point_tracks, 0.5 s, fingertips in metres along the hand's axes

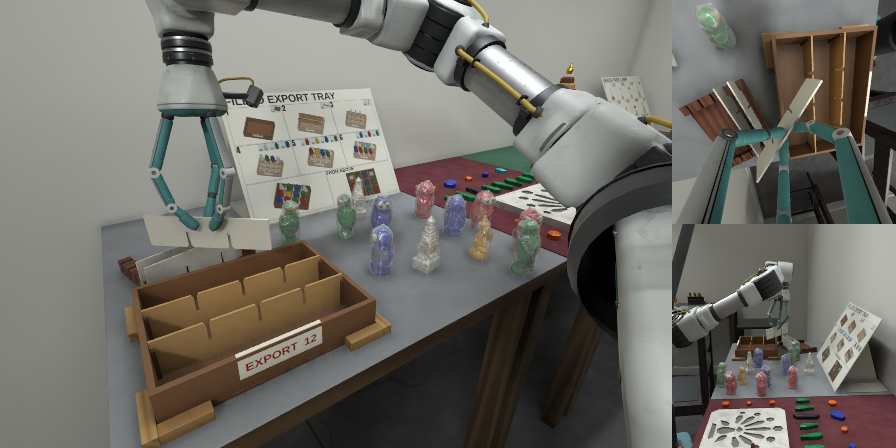R -186 -5 496, 1 96 27, -8 27 -96, 10, tips 0 -3 197, 13 8 200, -14 8 199. Base. Camera 320, -1 -91 -41
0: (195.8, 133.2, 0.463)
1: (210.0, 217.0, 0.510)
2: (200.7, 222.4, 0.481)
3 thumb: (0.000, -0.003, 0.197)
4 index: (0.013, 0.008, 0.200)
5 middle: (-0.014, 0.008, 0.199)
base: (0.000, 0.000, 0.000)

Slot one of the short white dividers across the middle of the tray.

0: (243.6, 147.4, 0.401)
1: (247.5, 243.3, 0.440)
2: (232.0, 245.1, 0.429)
3 thumb: (0.000, 0.004, 0.194)
4 index: (0.012, 0.002, 0.199)
5 middle: (-0.013, 0.002, 0.198)
